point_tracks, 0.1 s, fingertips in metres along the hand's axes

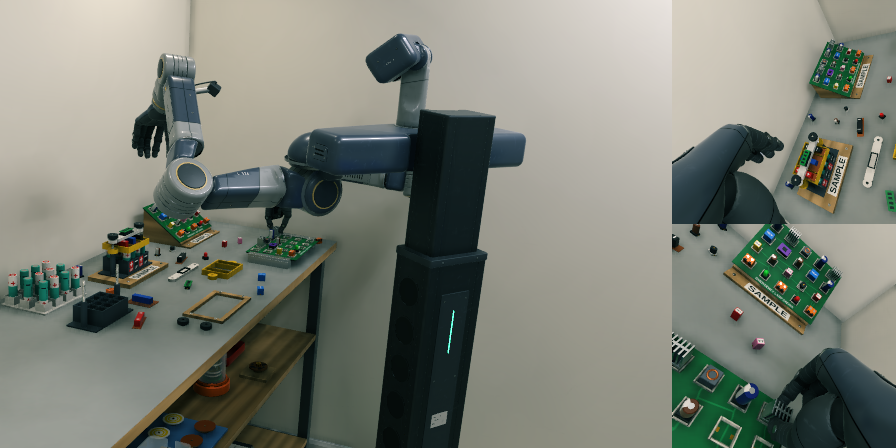R -180 13 2197, -10 96 26, -95 -17 26, 3, tips 15 35 124, 15 61 125, 7 45 63, -10 42 56, -22 41 51. L -403 -154 1666, -8 96 26, 56 26 -79, 96, tips 15 12 123, 21 -106 124, 4 -106 125, -13 -107 122, -28 -104 102. Base. Camera 650, 9 -96 -26
0: (279.1, 189.0, 2.166)
1: (279.5, 227.9, 2.194)
2: (272.5, 226.7, 2.200)
3 thumb: (0.015, 0.035, 0.124)
4 index: (0.015, 0.061, 0.125)
5 middle: (0.007, 0.045, 0.063)
6 ring: (-0.010, 0.042, 0.056)
7 little: (-0.022, 0.041, 0.051)
10: (161.4, 104.2, 1.635)
11: (169.8, 161.3, 1.620)
12: (151.2, 151.8, 1.712)
13 thumb: (0.015, 0.012, 0.123)
14 index: (0.021, -0.106, 0.124)
15 middle: (0.004, -0.106, 0.125)
16 ring: (-0.013, -0.107, 0.122)
17 little: (-0.028, -0.104, 0.102)
base: (0.000, 0.000, 0.000)

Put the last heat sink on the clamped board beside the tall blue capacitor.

0: (278.7, 191.4, 2.168)
1: (278.8, 230.3, 2.196)
2: (272.6, 229.2, 2.201)
3 thumb: (0.019, 0.058, 0.115)
4 index: (0.020, 0.037, 0.115)
5 middle: (0.007, 0.045, 0.064)
6 ring: (-0.011, 0.042, 0.056)
7 little: (-0.021, 0.041, 0.051)
10: (161.4, 104.2, 1.635)
11: (169.7, 161.3, 1.620)
12: (151.2, 151.8, 1.711)
